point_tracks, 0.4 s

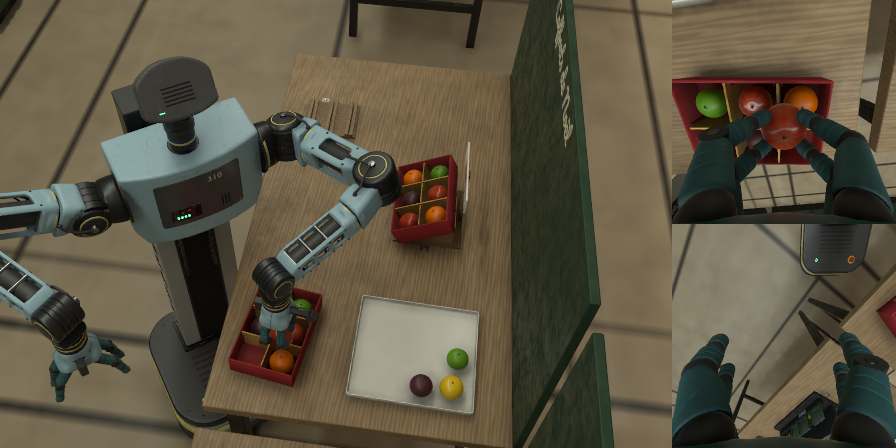R -485 297 1466, -1 61 79, 88 -36 30, 112, tips 19 -66 131, 19 66 131, -19 66 131, -19 -66 131. L -126 246 1672, 0 61 79, -29 76 -59, 25, tips 19 20 131, 19 -21 130, -19 -21 130, -19 21 131. Base. Camera 1581, 1 -62 -79
0: (72.8, 344.2, 1.371)
1: (55.8, 388.1, 1.446)
2: (121.3, 359.8, 1.485)
3: (0.019, -0.066, 0.131)
4: (0.019, 0.066, 0.131)
5: (-0.019, 0.066, 0.131)
6: (-0.019, -0.066, 0.131)
10: (275.8, 304.2, 1.577)
11: (275.9, 340.8, 1.659)
12: (282.5, 324.0, 1.685)
13: (0.019, 0.020, 0.131)
14: (0.019, -0.021, 0.130)
15: (-0.019, -0.021, 0.130)
16: (-0.019, 0.021, 0.131)
base: (0.000, 0.000, 0.000)

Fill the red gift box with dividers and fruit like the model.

0: (72.5, 344.2, 1.371)
1: (55.7, 388.2, 1.446)
2: (121.2, 359.9, 1.485)
10: (243.2, 307.6, 1.575)
11: (245.5, 341.4, 1.660)
12: (250.4, 330.1, 1.678)
13: (0.019, 0.016, 0.130)
14: (0.019, -0.012, 0.128)
15: (-0.019, -0.014, 0.128)
16: (-0.019, 0.012, 0.128)
